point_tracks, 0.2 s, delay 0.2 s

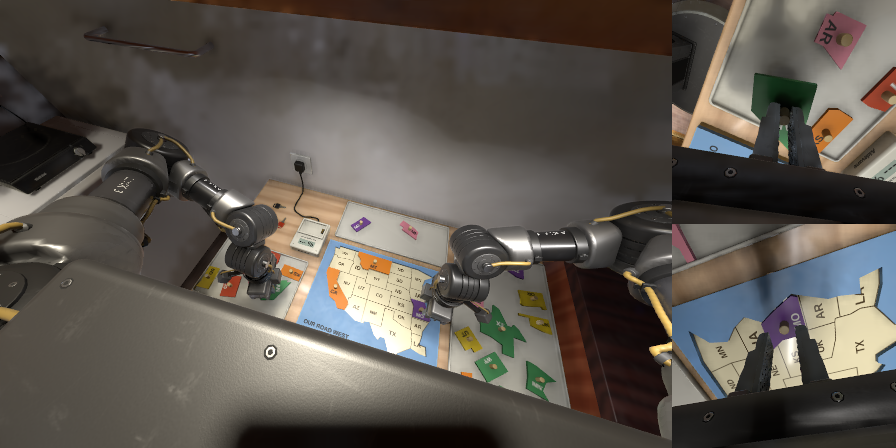R 260 234 633, 1 56 83, -40 76 -51, 24. L -191 187 665, 0 55 83, 3 -83 55, 10. Base. Camera 727, 0 -56 -83
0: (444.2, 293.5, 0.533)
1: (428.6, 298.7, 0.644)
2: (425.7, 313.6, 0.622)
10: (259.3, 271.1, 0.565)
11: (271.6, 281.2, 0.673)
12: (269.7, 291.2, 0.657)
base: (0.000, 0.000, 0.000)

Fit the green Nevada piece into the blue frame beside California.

0: (462.8, 300.6, 0.511)
1: (443.4, 304.7, 0.622)
2: (440.9, 320.4, 0.600)
10: (282.8, 265.1, 0.559)
11: (292.6, 278.6, 0.663)
12: (288.5, 284.3, 0.654)
